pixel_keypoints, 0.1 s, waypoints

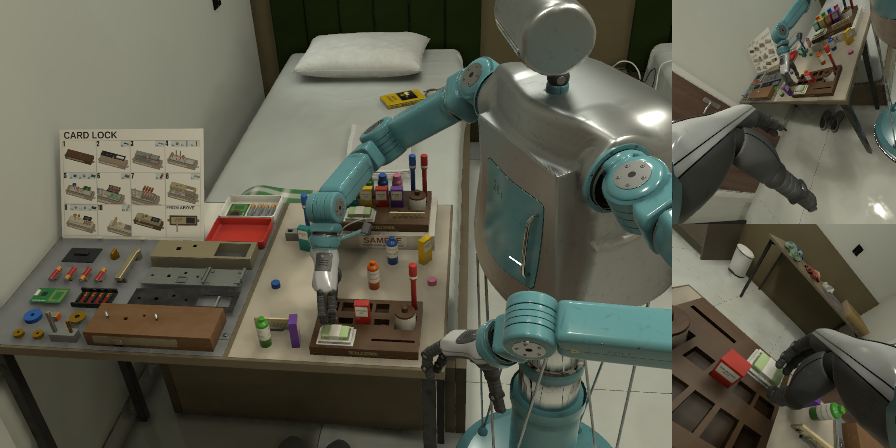R -9 186 1491, 8 84 54, -17 55 -82, 29, tips 15 26 124, 23 70 125, 6 69 125. L 197 247 1060, 9 83 56, 72 34 -61, 96, tips 15 12 123, 21 -106 124, 4 -106 125. Base. Camera 1854, -9 -83 -55

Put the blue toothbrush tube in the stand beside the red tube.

R485532521492589518489607522t500499500i500499500m500500500 L630652500661767500597714500 B500500500
